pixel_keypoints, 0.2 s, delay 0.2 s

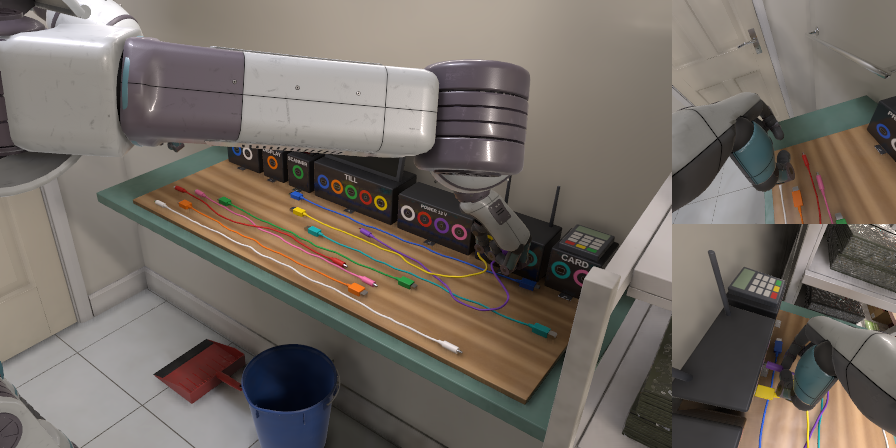R 314 76 1202, 2 66 75, 65 56 -51, 0, tips 24 46 134, 28 66 136, 9 54 87. L -403 -182 1456, 15 70 69, 83 30 -48, 11, tips 24 -36 133, 26 -81 135, 8 -54 93. Base. Camera 730, 0 -86 -51

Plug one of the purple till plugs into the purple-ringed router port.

R673490509658546508666554508t504522487i504480486m500500494 L312322500334387501327383499t500499499i500500500m500500500 B500500499
